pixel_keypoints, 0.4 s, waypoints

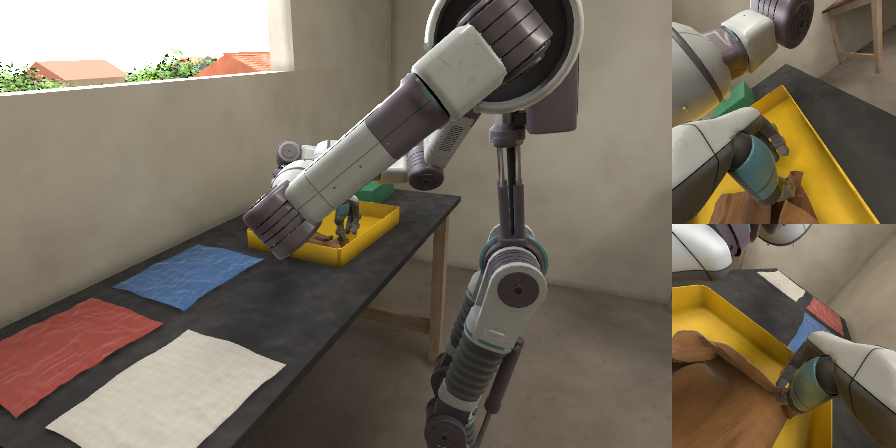R -174 29 1458, 3 94 34, -41 32 -85, 0, tips 22 50 153, 29 68 153, 6 63 154. L 35 26 1461, 6 92 38, -50 36 -79, 40, tips 21 -28 153, 30 -88 154, 6 -88 154. Base. Camera 565, -3 -94 -35

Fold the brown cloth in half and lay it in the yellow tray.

R442458500446511500443514500t502523491i500488495m501493496 L508459501506518501515508501t500500500i500500500m500501500 B500500500
